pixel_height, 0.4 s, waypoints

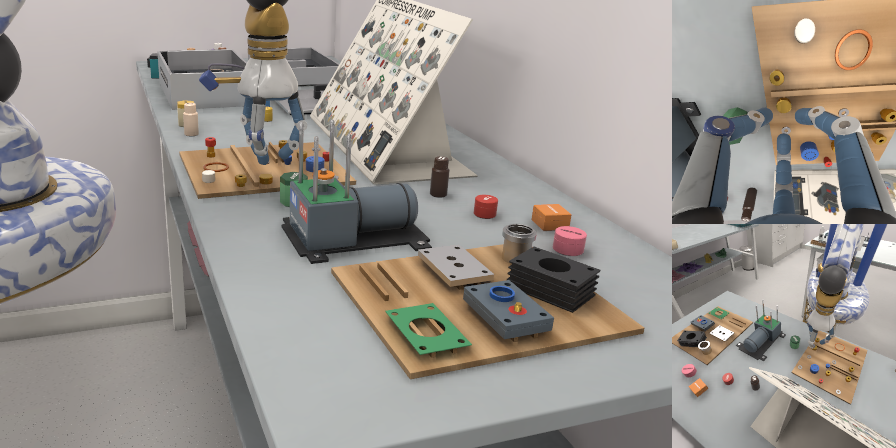R -96 345 1072, 0 100 0, 26 0 97, 31, tips 0 -24 147, 20 12 146, -20 12 147. Base. Camera 406, 1 40 92, 100 -3 0

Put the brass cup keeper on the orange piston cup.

R268173022500500500501t500500500i500500500m500500500
